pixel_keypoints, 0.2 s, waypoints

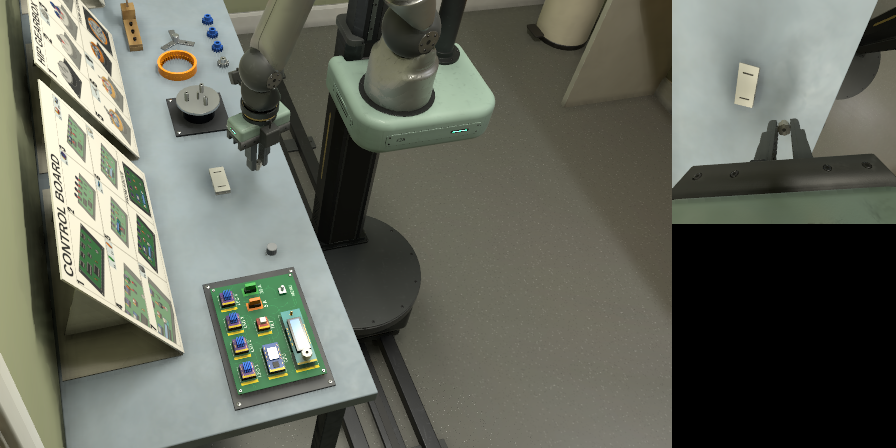R -153 -123 1419, -12 64 76, 78 -42 47, 16. Base. Camera 1087, 11 -64 -76

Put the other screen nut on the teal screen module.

R427359480422434482428424479 B500500500
